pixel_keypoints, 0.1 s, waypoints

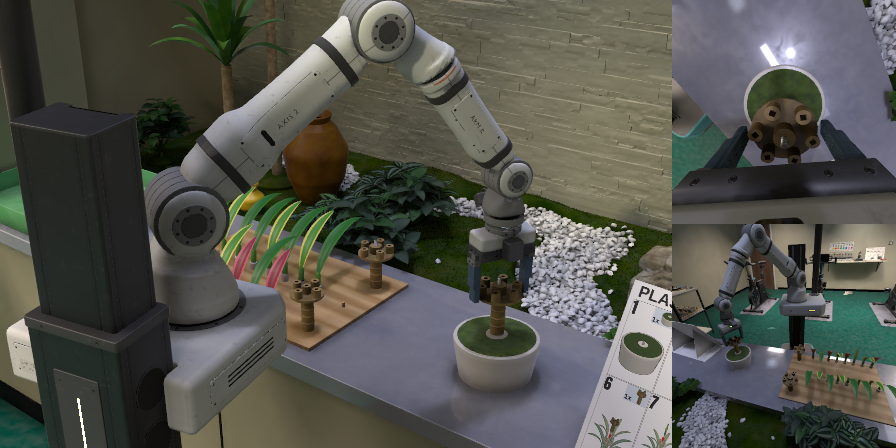R 296 119 1724, 1 91 41, 92 -17 35, 92. Base. Camera 999, -2 -91 -41

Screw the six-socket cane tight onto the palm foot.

R665506500643601504678590496 B500500500
